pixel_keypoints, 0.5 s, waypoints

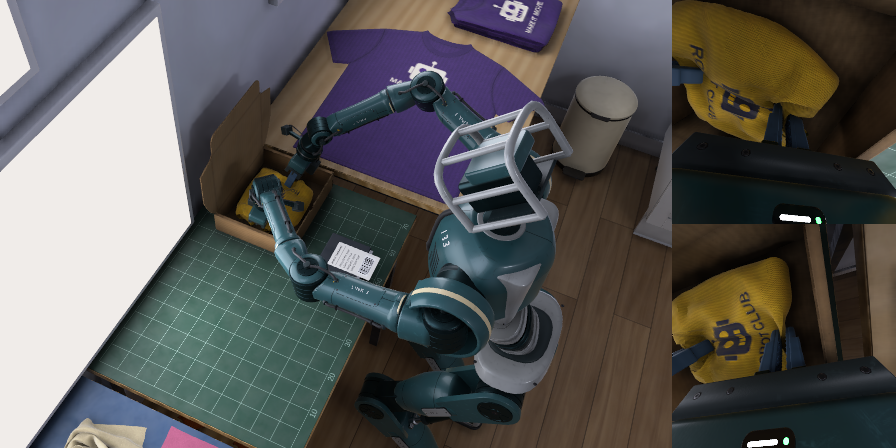R -129 -120 2041, -41 59 70, 39 -57 72, 8. L -193 -21 1960, -12 32 94, -41 85 -34, 7. Base. Camera 1579, 6 -61 -79

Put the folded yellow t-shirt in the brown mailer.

R468392500450437500454429500 L428462500424490501428482499 B500500500
